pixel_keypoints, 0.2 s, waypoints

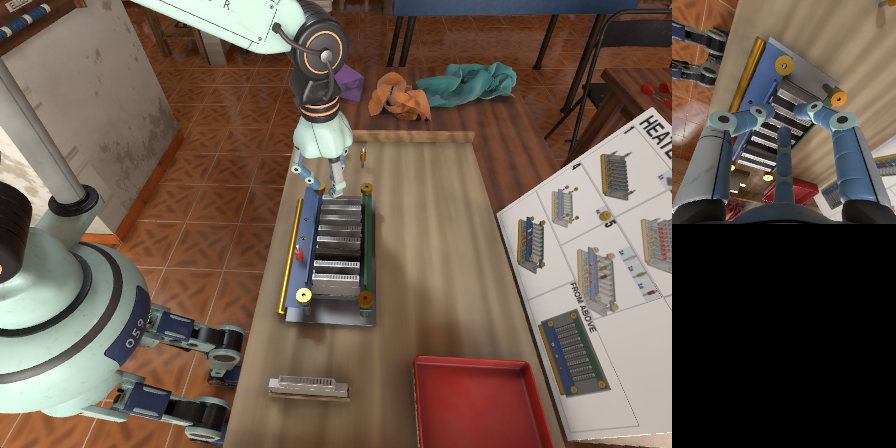R -15 -76 618, 6 62 79, 100 1 -8, 26, tips 0 -21 147, 19 11 146, -18 11 147. Base. Camera 566, -3 -63 -77

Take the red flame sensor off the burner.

R452426381450503402480503400t500500500i500500500m500500500 B500500500
